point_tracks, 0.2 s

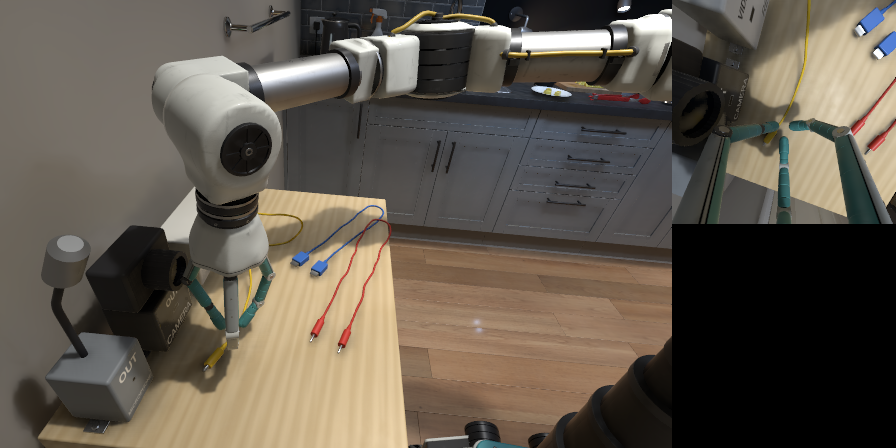R -144 143 483, -16 77 62, 95 29 -11, 18, tips 0 -15 200, 13 8 200, -13 8 199. Camera 445, 6 -81 -58
0: (229.4, 266.1, 0.409)
1: (219.0, 321.2, 0.485)
2: (244.0, 330.2, 0.481)
3: (0.000, -0.015, 0.200)
4: (0.013, 0.008, 0.200)
5: (-0.013, 0.008, 0.199)

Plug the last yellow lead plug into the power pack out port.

0: (229.9, 271.2, 0.411)
1: (218.6, 325.5, 0.487)
2: (244.0, 334.5, 0.483)
5: (-0.014, 0.008, 0.199)
